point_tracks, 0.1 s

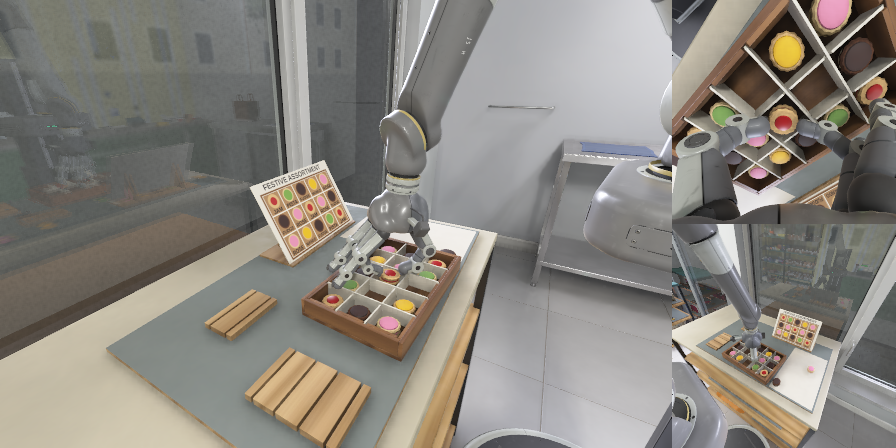R 110 99 662, -6 92 39, -98 2 -19, 32, tips 0 -30 158, 30 114 166, 0 26 160, -30 113 167. Base. Camera 414, -1 -91 -41
0: (396.8, 216.9, 0.615)
1: (401.2, 271.0, 0.667)
2: (376.7, 272.3, 0.657)
3: (0.000, -0.030, 0.158)
4: (0.030, 0.114, 0.166)
5: (0.000, 0.026, 0.160)
6: (-0.030, 0.113, 0.167)
base: (0.000, 0.000, 0.000)

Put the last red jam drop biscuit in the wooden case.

0: (397.0, 214.7, 0.614)
1: (403.0, 269.0, 0.666)
2: (375.4, 270.4, 0.655)
3: (0.000, -0.034, 0.158)
5: (0.000, 0.030, 0.160)
6: (-0.030, 0.114, 0.167)
